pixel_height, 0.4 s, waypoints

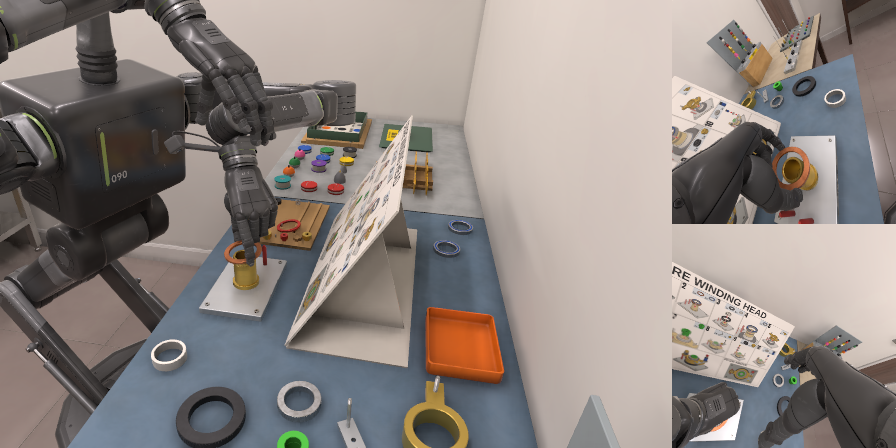R -136 206 630, 0 100 0, 87 0 -49, 96, tips 15 -12 123, 21 106 124, 4 106 125, -13 107 122, -28 104 102. L -146 445 683, -2 100 -3, -43 1 90, 40, tips 15 -10 124, 15 -85 126, 6 -45 62, -10 -43 56, -22 -42 51. Base. Camera 533, 2 50 87, 100 -3 0

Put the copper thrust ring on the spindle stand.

R233124327500500500500 L245247086493500505484t500492500i500508500m500501500r500500500l501501501 B500500500
